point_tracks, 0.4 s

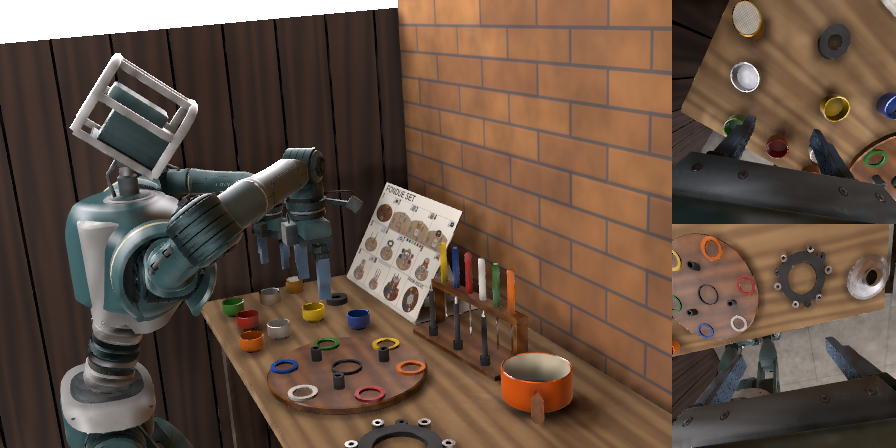R -40 102 1461, 8 96 27, 34 23 -91, 110. L -159 97 2164, 8 96 26, 69 14 -71, 76. Base. Camera 803, -8 -96 -27
0: (306.4, 215.3, 1.429)
1: (301.4, 270.6, 1.521)
2: (324.7, 291.9, 1.402)
10: (269.3, 216.0, 2.132)
11: (285.9, 263.5, 2.129)
12: (262.4, 257.3, 2.198)
base: (0.000, 0.000, 0.000)

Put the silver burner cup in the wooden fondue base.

0: (306.4, 215.1, 1.429)
1: (301.4, 270.4, 1.520)
2: (324.7, 291.8, 1.402)
10: (261.7, 225.5, 2.216)
11: (279.0, 270.7, 2.217)
12: (254.0, 265.4, 2.278)
